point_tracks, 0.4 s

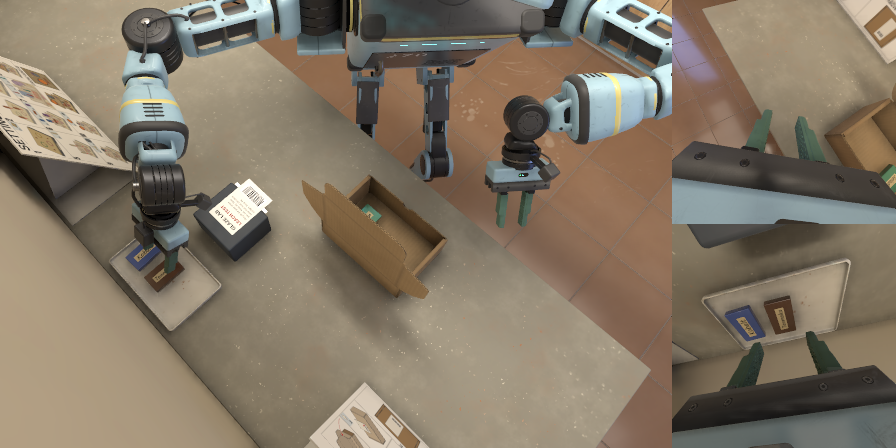R -357 63 999, -28 63 73, 71 64 -28, 60. L 353 -8 995, 4 89 46, -100 6 -4, 34. Base. Camera 1039, 1 -39 -92
0: (159.4, 216.5, 0.911)
1: (145.9, 241.3, 1.010)
2: (170.3, 267.6, 0.988)
10: (518.4, 162.7, 0.940)
11: (497.4, 219.9, 0.994)
12: (523.7, 218.2, 0.996)
base: (0.000, 0.000, 0.000)

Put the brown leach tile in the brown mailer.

0: (161.4, 219.6, 0.918)
1: (147.3, 243.7, 1.016)
2: (171.6, 270.0, 0.994)
10: (518.2, 162.8, 0.940)
11: (497.2, 220.0, 0.994)
12: (523.5, 218.3, 0.996)
